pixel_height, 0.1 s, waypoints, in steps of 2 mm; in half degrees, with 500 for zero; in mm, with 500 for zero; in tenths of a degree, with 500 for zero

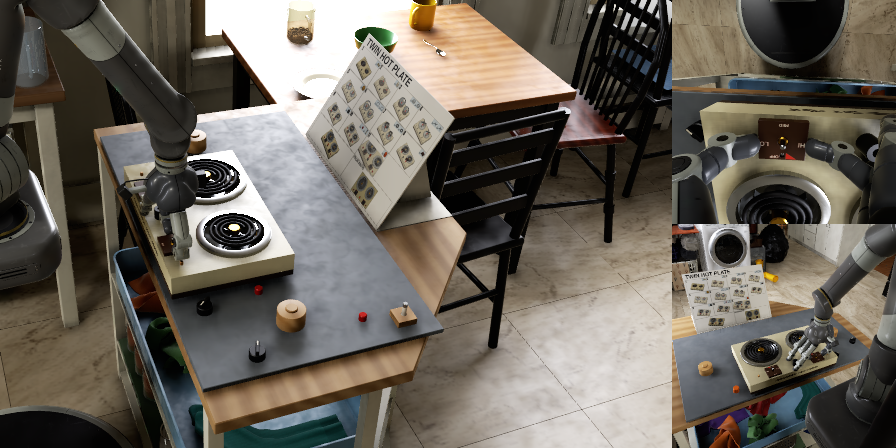R -231 1107 1403, -1 100 -1, -39 0 92, 48, tips 0 -38 160, 30 113 167, 0 33 161, -30 112 167. Base. Camera 2050, 5 59 80, 100 -8 0

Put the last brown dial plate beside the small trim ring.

R172240472501500500504t500500501i500500499m500503501 B500500500
